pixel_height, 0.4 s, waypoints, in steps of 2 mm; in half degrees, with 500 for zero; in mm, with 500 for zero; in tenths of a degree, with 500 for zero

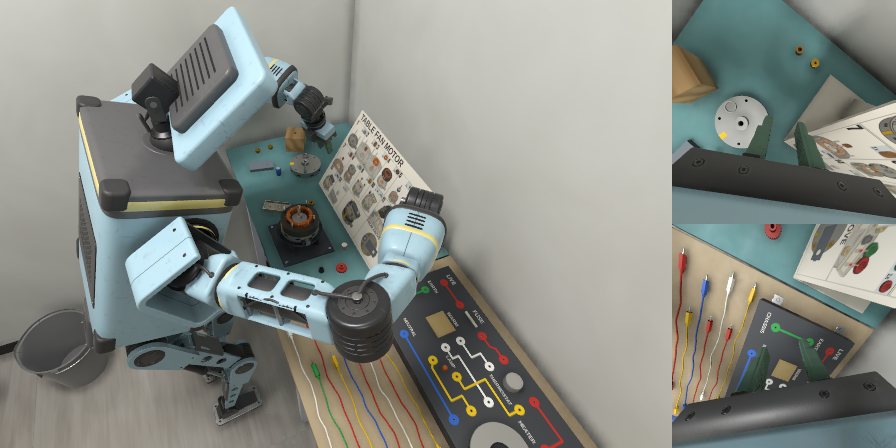R 192 781 558, 0 100 -1, 48 1 88, 42. L -15 820 1073, 23 95 23, 72 -1 -69, 32. Base. Camera 1794, 2 75 66, 100 -3 0

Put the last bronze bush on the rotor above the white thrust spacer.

R405266506500500500500 L338141468506531492500 B500500500
